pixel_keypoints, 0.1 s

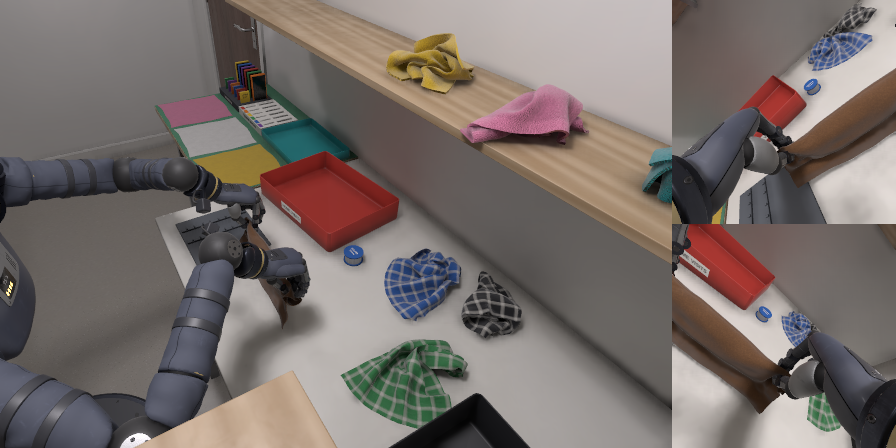R -97 131 919, 13 72 68, 78 -50 38, 1, tips 17 36 125, 21 52 126, 8 51 126, -13 47 121, -27 49 109. L -206 4 1075, 13 72 68, -90 38 -23, 0, tips 14 -36 125, 24 -49 125, 6 -52 125, -10 -43 56, -22 -42 51. Base. Camera 1588, 1 -78 -62

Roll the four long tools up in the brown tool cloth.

R440534501454592505459586502t503539479i498478489m497488493r500500500l500500500 L402445500415502503422496502t506460479i493519491m498518490r500500500l500500500
